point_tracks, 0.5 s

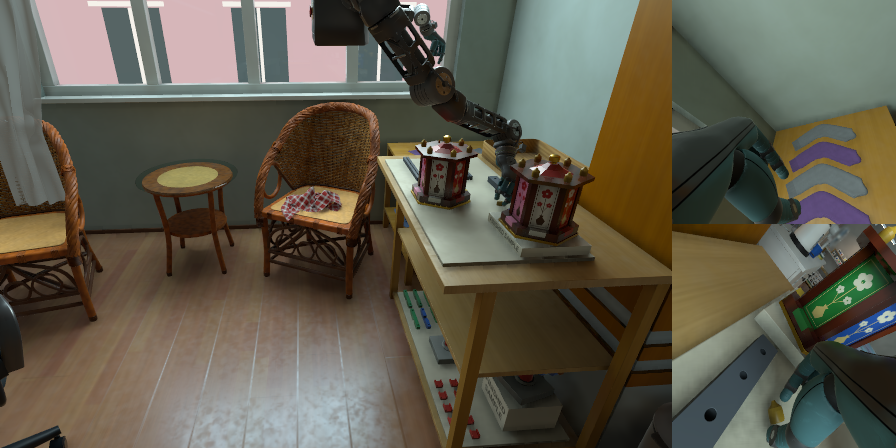R 543 -81 1358, -25 87 42, 15 46 -87, 18, tips 15 24 124, 15 70 126, 7 43 74, -10 40 66. L 469 -763 1941, 0 88 47, -83 26 -50, 14, tips 15 -26 124, 15 -68 126, 6 -44 74, -10 -40 66. Base. Camera 1375, 0 -88 -47
0: (516.5, 164.2, 1.307)
1: (497.6, 195.9, 1.374)
2: (503.4, 200.6, 1.341)
3: (0.015, 0.024, 0.124)
4: (0.015, 0.070, 0.126)
5: (0.007, 0.043, 0.074)
6: (-0.010, 0.040, 0.066)
10: (437.9, 32.3, 1.885)
11: (432.2, 60.7, 1.933)
12: (437.4, 60.2, 1.950)
13: (0.015, -0.026, 0.124)
14: (0.015, -0.068, 0.126)
15: (0.006, -0.044, 0.074)
16: (-0.010, -0.040, 0.066)
base: (0.000, 0.000, 0.000)

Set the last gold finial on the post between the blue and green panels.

0: (515.5, 166.8, 1.311)
1: (497.2, 198.6, 1.376)
2: (501.9, 202.7, 1.347)
3: (0.016, 0.030, 0.124)
4: (0.015, 0.065, 0.126)
5: (0.006, 0.043, 0.074)
10: (437.9, 32.3, 1.885)
11: (432.3, 60.6, 1.933)
12: (437.4, 60.2, 1.950)
14: (0.015, -0.067, 0.126)
